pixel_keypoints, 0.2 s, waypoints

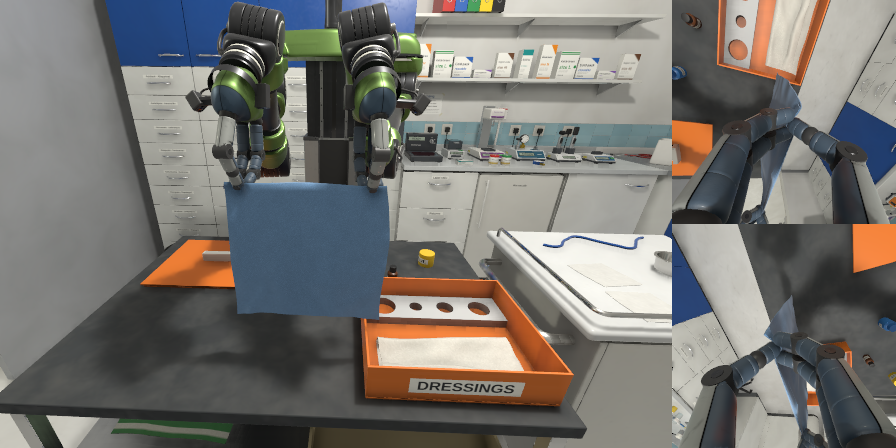R -142 -67 454, -2 98 21, 20 -20 96, 0, tips 0 -13 143, 12 -3 144, -12 -2 144. L 51 -61 448, -2 98 20, 15 20 -97, 0, tips 0 12 142, 12 2 144, -12 3 144. Base. Camera 1318, 1 -92 -39

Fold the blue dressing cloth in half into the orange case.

R401308504401435502408434502t500523487i500484490m500484491 L537309504535437501532436501t500479489i500516490m500517489 B500501500
